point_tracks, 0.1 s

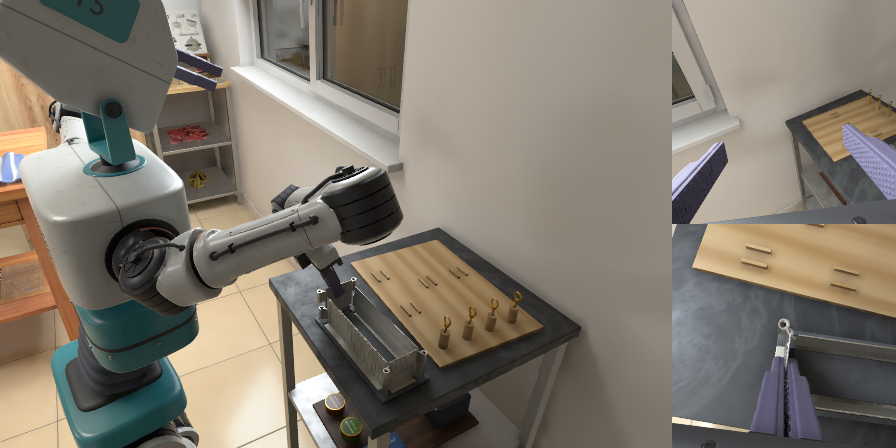R 2 146 1028, 32 70 64, 51 44 -74, 2. L -290 -347 1104, 90 31 31, 12 51 -85, 128. Base. Camera 719, 0 -86 -50
0: (316.9, 253.1, 0.951)
1: (333.3, 286.1, 1.036)
2: (338.4, 291.5, 1.019)
10: (161.8, 55.7, 1.067)
11: (209.5, 84.8, 1.040)
12: (216.3, 69.7, 1.167)
base: (0.000, 0.000, 0.000)

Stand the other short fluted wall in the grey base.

0: (318.6, 255.3, 0.947)
1: (335.2, 288.6, 1.031)
2: (340.0, 293.5, 1.016)
10: (161.7, 55.7, 1.067)
11: (209.4, 84.8, 1.041)
12: (216.2, 69.7, 1.167)
